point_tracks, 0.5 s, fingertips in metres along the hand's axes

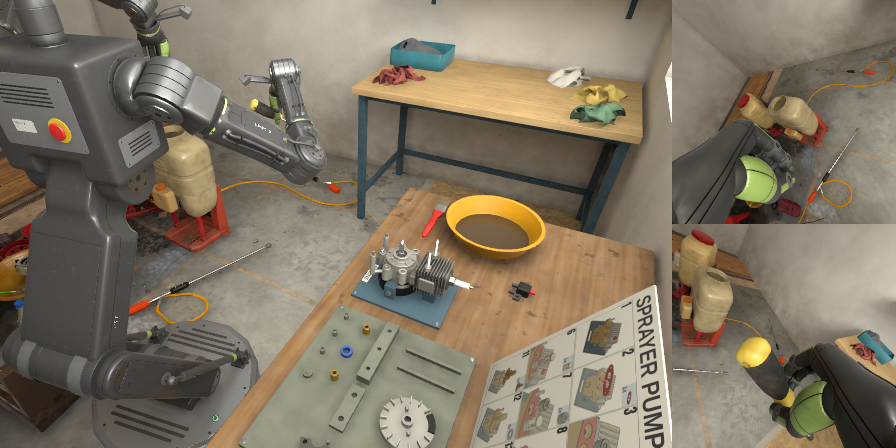R -182 -330 1328, -6 71 70, -16 -70 70, 16, tips 15 32 124, 24 63 124, 5 62 125, -10 43 56, -22 42 51. L -480 -430 1221, 1 81 59, 28 57 -78, 0, tips 15 -42 124, 21 -51 126, 4 -49 125, -12 -51 122, -28 -53 109. Base. Camera 1476, -2 -80 -60
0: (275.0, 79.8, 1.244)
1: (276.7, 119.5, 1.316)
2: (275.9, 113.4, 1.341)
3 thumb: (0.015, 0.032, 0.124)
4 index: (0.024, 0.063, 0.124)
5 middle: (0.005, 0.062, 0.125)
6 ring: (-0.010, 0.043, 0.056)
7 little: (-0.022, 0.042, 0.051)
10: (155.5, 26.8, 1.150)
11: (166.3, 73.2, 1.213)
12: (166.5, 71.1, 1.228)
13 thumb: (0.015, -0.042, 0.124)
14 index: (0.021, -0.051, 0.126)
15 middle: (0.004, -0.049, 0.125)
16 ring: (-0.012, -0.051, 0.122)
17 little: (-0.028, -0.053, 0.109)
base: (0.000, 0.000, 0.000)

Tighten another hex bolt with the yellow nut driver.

0: (255.9, 43.4, 1.166)
1: (260.7, 87.7, 1.234)
2: (258.9, 85.1, 1.249)
3 thumb: (0.014, 0.054, 0.115)
4 index: (0.023, 0.061, 0.123)
5 middle: (0.005, 0.041, 0.114)
7 little: (-0.021, 0.042, 0.051)
10: (155.5, 26.8, 1.150)
11: (166.2, 73.3, 1.213)
12: (166.4, 71.2, 1.228)
13 thumb: (0.015, -0.045, 0.123)
14 index: (0.021, -0.049, 0.124)
